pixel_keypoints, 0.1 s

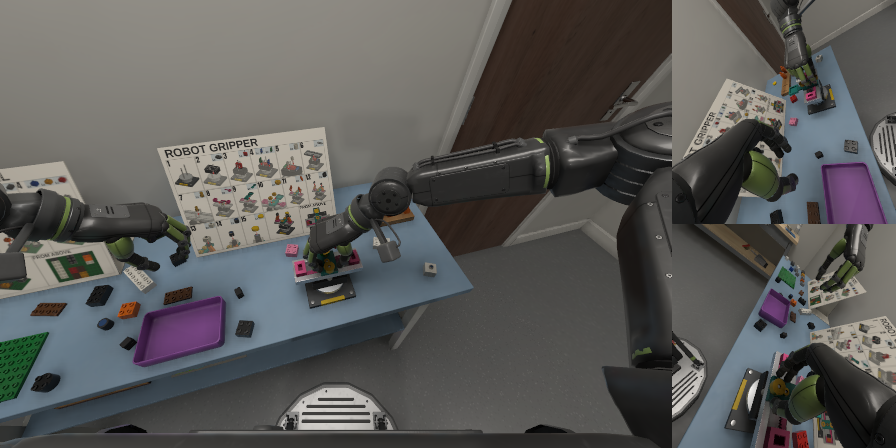R -15 88 525, 0 65 76, -100 4 -4, 30, tips 15 24 125, 24 69 126, 6 69 126, -10 40 66, -21 39 59. L -305 61 431, 0 65 76, -77 48 -42, 31, tips 15 -24 124, 24 -70 126, 6 -70 125, -10 -40 66, -21 -39 59. Base. Head 0 49. Camera 1403, 0 -66 -75

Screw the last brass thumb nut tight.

R491508501504554509482564493t500499500i500500500m500500500r500500500l499500500 L287481500314562497347537502t501500500i500500500m500500500r500500500l500500500 B500500500 E500500
